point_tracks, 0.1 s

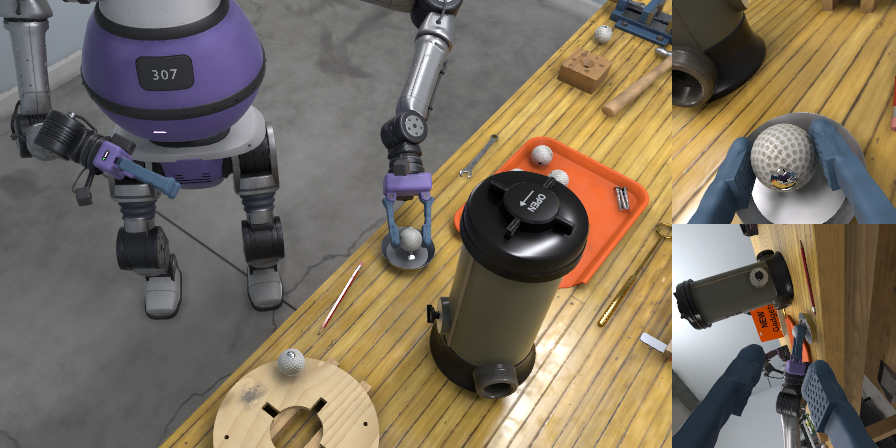R -293 -65 1246, 90 43 -4, -2 12 99, 30. L 137 28 1318, 4 97 -23, -100 2 -6, 38. Camera 1059, 2 -65 -76
0: (104.5, 156.1, 1.250)
1: (162.9, 182.8, 1.221)
2: (169.1, 187.8, 1.270)
10: (405.6, 175.7, 1.345)
11: (393.7, 238.6, 1.316)
12: (425.2, 237.8, 1.320)

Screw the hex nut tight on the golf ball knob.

0: (104.6, 156.2, 1.250)
1: (163.0, 182.9, 1.221)
2: (169.2, 187.9, 1.270)
10: (405.6, 176.8, 1.347)
11: (404.0, 239.4, 1.319)
12: (415.1, 239.1, 1.320)
